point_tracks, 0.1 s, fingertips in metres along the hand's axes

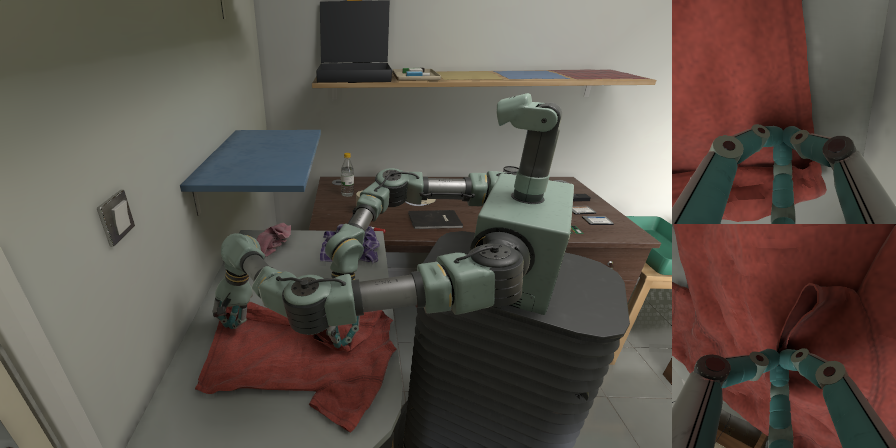R 11 299 987, -4 99 12, 50 -8 86, 0, tips 0 -13 144, 4 0 147, -5 -2 146. L -290 268 1057, -24 86 46, -90 -2 -44, 0, tips 0 7 147, 7 -5 146, -6 -5 147. Base. Camera 1543, -2 -88 -48
0: (341.4, 294.6, 0.973)
1: (337.5, 341.7, 0.978)
2: (341.3, 339.0, 0.995)
3 thumb: (0.000, -0.013, 0.144)
4 index: (0.004, 0.000, 0.147)
5 middle: (-0.005, -0.002, 0.146)
10: (234.3, 286.8, 1.002)
11: (225.2, 321.5, 1.053)
12: (232.7, 320.8, 1.061)
13 thumb: (0.000, 0.007, 0.147)
14 index: (0.007, -0.005, 0.146)
15 middle: (-0.006, -0.005, 0.147)
base: (0.000, 0.000, 0.000)

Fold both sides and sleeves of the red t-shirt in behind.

0: (341.4, 294.6, 0.973)
1: (334.8, 343.5, 0.966)
2: (343.8, 337.2, 1.007)
3 thumb: (0.000, 0.003, 0.134)
4 index: (-0.026, -0.015, 0.119)
5 middle: (0.026, -0.015, 0.120)
10: (234.1, 285.8, 1.001)
11: (225.2, 320.4, 1.052)
12: (232.7, 319.8, 1.061)
13 thumb: (0.000, 0.003, 0.145)
14 index: (0.004, -0.003, 0.144)
15 middle: (-0.001, -0.002, 0.144)
